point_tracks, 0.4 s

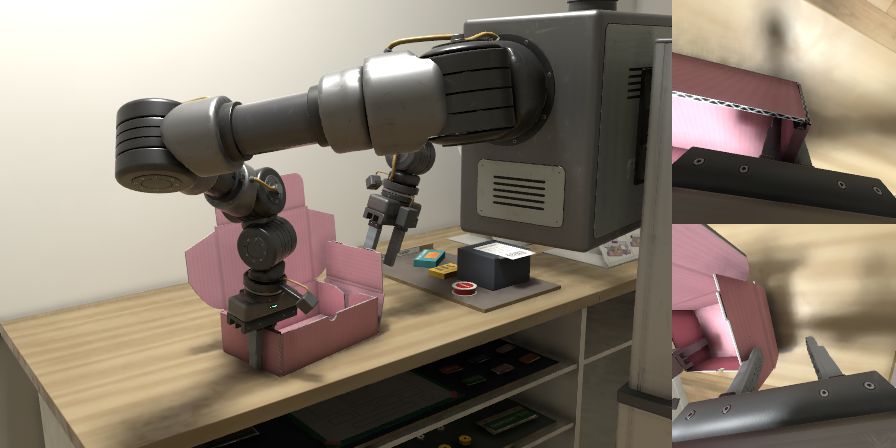R 82 67 1332, -27 95 16, 66 6 75, 59. L -127 224 1158, -9 93 34, -71 18 -69, 9. Base. Camera 492, -3 -97 -23
0: (395.8, 198.3, 1.312)
1: (364.7, 257.5, 1.302)
2: (390.3, 258.5, 1.362)
10: (263.1, 292.3, 1.117)
11: (252.0, 359.9, 1.148)
12: (265.6, 354.4, 1.168)
base: (0.000, 0.000, 0.000)

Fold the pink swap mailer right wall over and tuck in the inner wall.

0: (366.0, 205.0, 1.254)
1: (341.4, 270.4, 1.263)
2: (371.3, 262.6, 1.320)
10: (263.4, 294.0, 1.118)
11: (254.1, 360.7, 1.152)
12: (263.5, 357.0, 1.166)
